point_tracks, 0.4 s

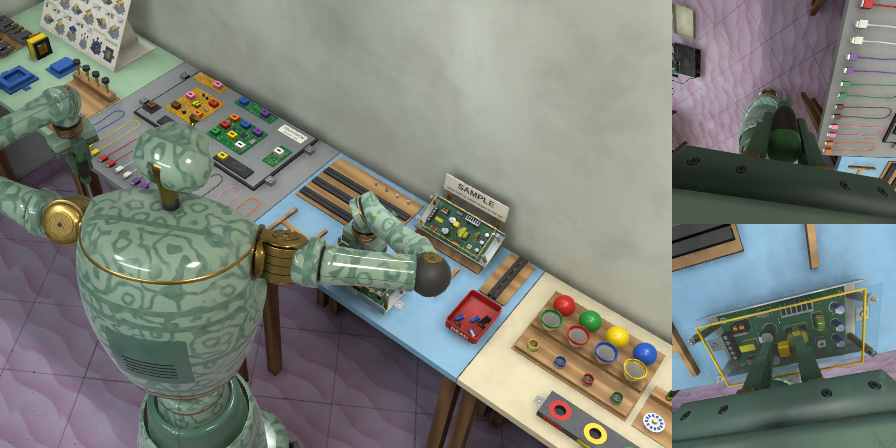R 71 103 1965, -2 66 75, 77 49 -41, 28. L -650 -146 1913, -1 67 75, 76 -47 44, 29. Base. Camera 1602, 2 -67 -75
0: (364.0, 232.7, 1.875)
1: (354.8, 257.6, 1.975)
2: (369.2, 267.0, 1.955)
10: (69.2, 130.3, 1.824)
11: (89.7, 161.7, 1.924)
12: (72.2, 170.1, 1.902)
base: (0.000, 0.000, 0.000)

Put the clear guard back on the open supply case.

0: (364.4, 228.8, 1.863)
1: (355.1, 254.1, 1.964)
2: (369.6, 263.5, 1.944)
10: (69.3, 130.2, 1.824)
11: (87.9, 162.4, 1.922)
12: (74.0, 169.2, 1.904)
